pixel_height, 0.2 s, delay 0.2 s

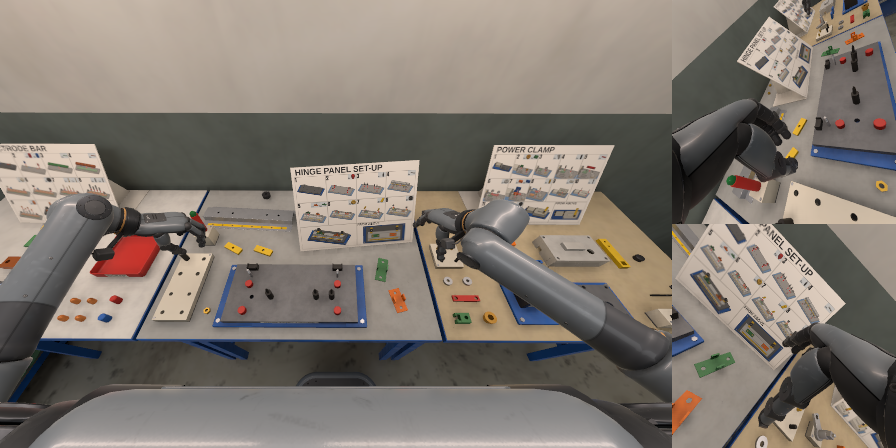R 264 525 356, 1 100 0, -26 0 97, 96, tips 17 -13 122, 29 106 123, 6 107 125, -18 107 121. L -399 522 331, 4 100 -1, -78 3 -62, 30, tips 17 -23 123, 26 -70 125, 6 -70 125, -13 -40 67. Base. Head 0 52. Camera 715, 0 79 61, 100 0 0

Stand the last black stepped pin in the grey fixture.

R429238190500500500500t500500500i500500500m500500500r500500500 L163234190500473504501t500500501i500500500m500500500r500500500 B500500500
